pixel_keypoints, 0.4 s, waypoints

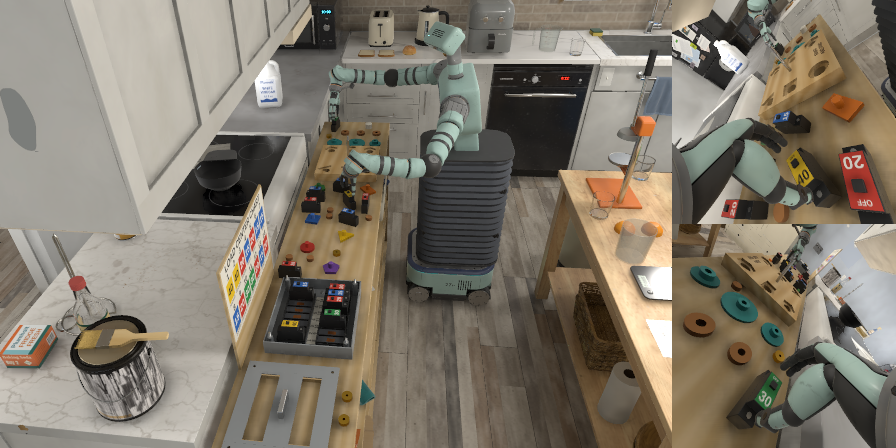R -4 -559 2645, 4 81 59, -32 57 -76, 60, tips 13 3 104, 17 75 105, 4 75 105. L 52 -139 2057, 4 81 59, 42 52 -75, 60, tips 13 -3 104, 17 -75 105, 3 -75 105. Base. Camera 2012, -4 -81 -58

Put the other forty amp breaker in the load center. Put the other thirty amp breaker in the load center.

R497311505501340503497347507t500508500i500493500m500491500 L511416508515461511509450504t500490500i501510500m500509500 B500500500
